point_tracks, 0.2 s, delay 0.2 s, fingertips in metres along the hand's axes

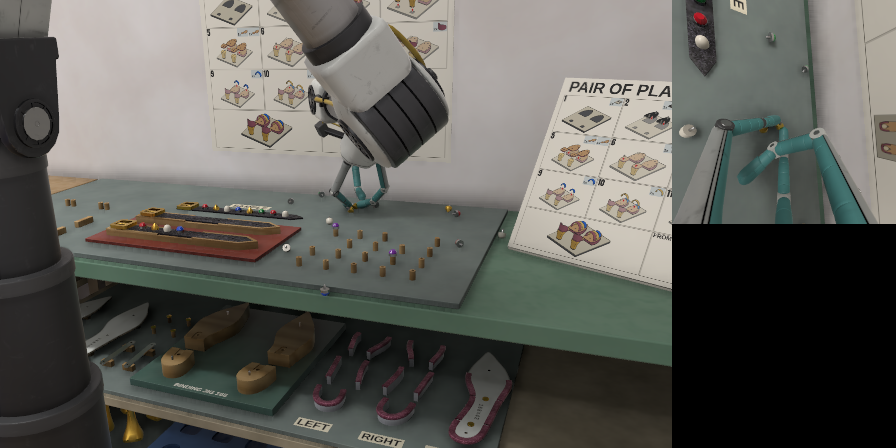R 37 -46 1264, -8 58 81, 78 -47 40, 33, tips 0 -12 199, -38 -22 123, -10 6 200. Base. Camera 361, -3 -95 -30
0: (359.9, 160.6, 1.167)
1: (343.2, 206.1, 1.254)
2: (363.5, 194.2, 1.275)
3 thumb: (0.000, -0.012, 0.199)
4 index: (-0.038, -0.022, 0.123)
5 middle: (-0.010, 0.006, 0.200)
base: (0.000, 0.000, 0.000)

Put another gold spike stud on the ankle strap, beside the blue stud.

0: (345.0, 150.9, 1.159)
1: (343.8, 199.9, 1.244)
2: (353.7, 187.2, 1.262)
3 thumb: (0.000, -0.010, 0.199)
5 middle: (-0.008, 0.002, 0.198)
